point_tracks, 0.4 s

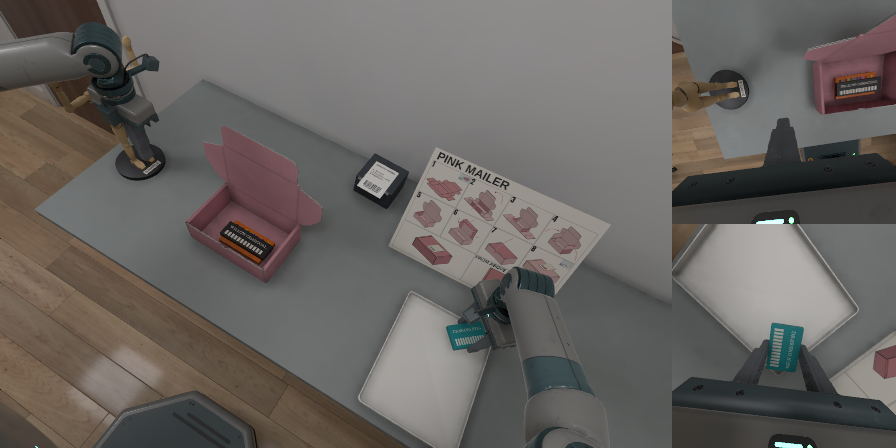R 308 255 888, -10 54 84, -17 -84 52, 54. L -438 -163 884, -10 53 84, 85 48 -20, 0. Base. Camera 918, 10 -54 -84
0: (490.9, 316.0, 0.787)
1: (473.7, 349.6, 0.868)
2: (462.6, 318.1, 0.907)
10: (126.0, 111.8, 0.784)
11: (148.0, 154.2, 0.882)
12: (141.4, 150.4, 0.886)
base: (0.000, 0.000, 0.000)

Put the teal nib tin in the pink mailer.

0: (490.4, 316.0, 0.787)
1: (472.5, 347.4, 0.870)
2: (462.9, 320.1, 0.904)
10: (126.0, 111.8, 0.784)
11: (148.1, 154.3, 0.882)
12: (141.4, 150.4, 0.886)
